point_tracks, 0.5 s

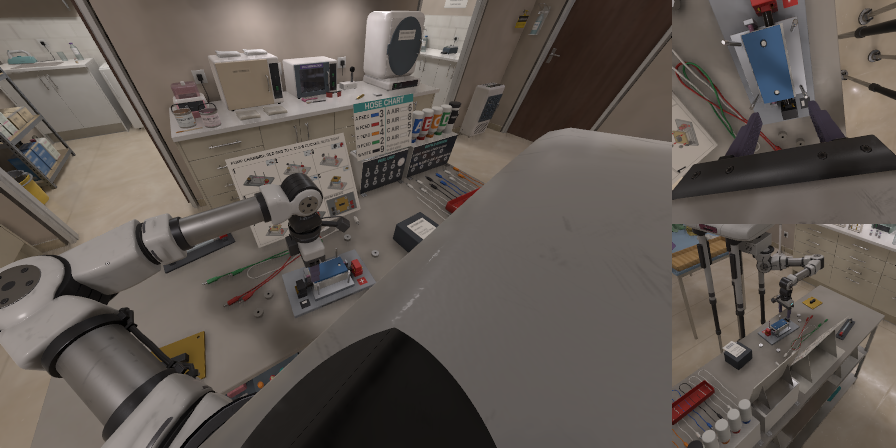R -67 107 575, -1 72 69, 41 63 -66, 65. Base. Camera 598, 0 -72 -69
0: (305.0, 232.1, 0.493)
1: (303.8, 252.7, 0.604)
2: (314.8, 277.8, 0.547)
base: (0.000, 0.000, 0.000)

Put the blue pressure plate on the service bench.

0: (325.1, 227.2, 0.520)
1: (320.6, 247.4, 0.632)
2: (332.6, 270.9, 0.576)
